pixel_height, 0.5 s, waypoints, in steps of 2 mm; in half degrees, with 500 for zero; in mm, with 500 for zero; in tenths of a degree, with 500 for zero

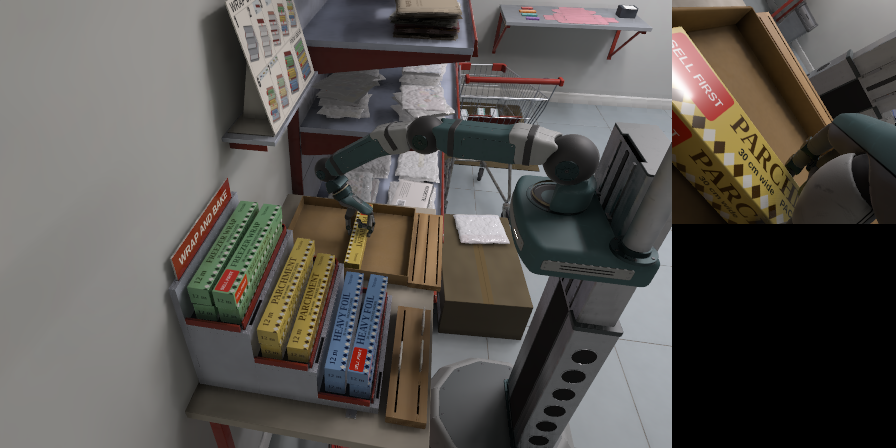R 71 951 1157, -5 97 -25, 98 0 -19, 28, tips 15 17 124, 15 77 125, 6 44 74. Base. Camera 1845, 0 62 78, 100 1 0

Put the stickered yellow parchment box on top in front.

R358222469499494505483t501513498i501486498m500500494 B500500500
